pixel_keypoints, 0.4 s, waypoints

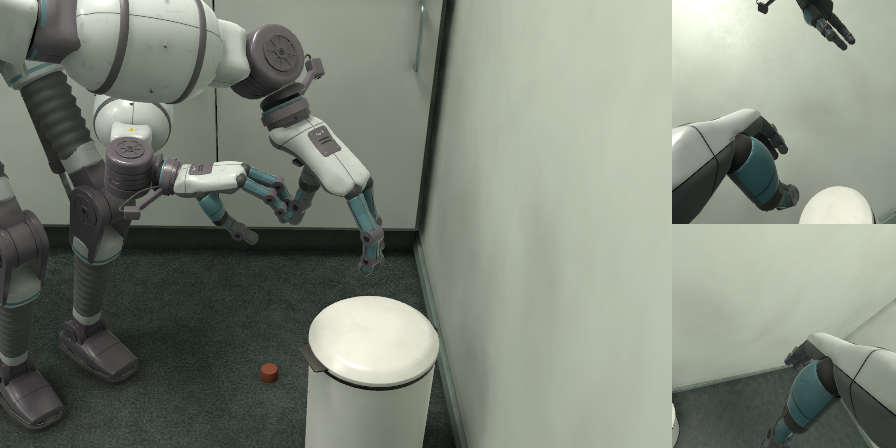R -4 15 1229, -5 83 56, 74 41 -53, 119, tips 21 -14 152, 30 130 154, 6 130 155. L -123 -1 1567, 66 65 39, -75 52 40, 56, tips 21 -20 154, 30 -96 155, 6 -96 154. Camera 1502, 5 -83 -56

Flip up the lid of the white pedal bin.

R497493547457565543529631546 L380497536412577535442546535t500500500i500500500m500500500
